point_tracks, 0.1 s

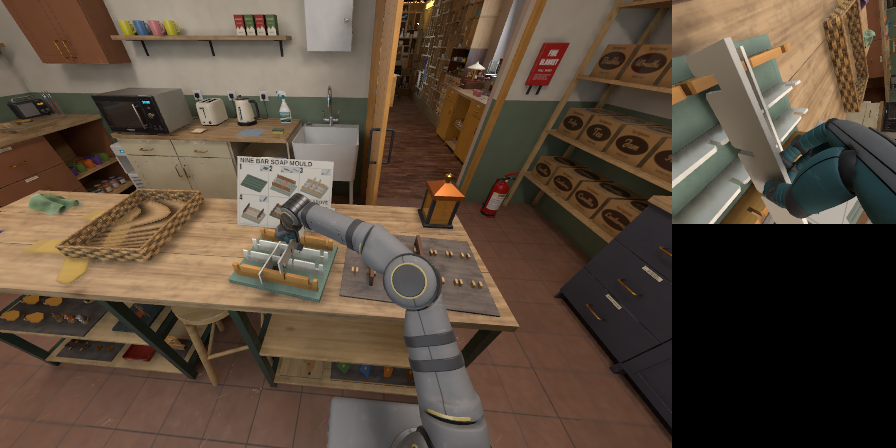R -140 52 746, 30 42 86, -94 -1 34, 1, tips 14 33 103, 18 47 102, 3 46 100. Base. Head 5 39. Camera 645, 0 -78 -63
0: (273.4, 223.9, 0.643)
1: (295.7, 238.9, 0.742)
2: (290.1, 238.6, 0.749)
3: (0.014, 0.033, 0.103)
4: (0.018, 0.047, 0.102)
5: (0.003, 0.046, 0.100)
base: (0.000, 0.000, 0.000)
head: (0.080, 0.680)

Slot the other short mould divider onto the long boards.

0: (273.5, 224.5, 0.645)
1: (295.7, 239.3, 0.744)
2: (290.4, 239.1, 0.751)
3: (0.014, 0.038, 0.101)
4: (0.018, 0.044, 0.101)
5: (0.004, 0.044, 0.099)
head: (0.077, 0.680)
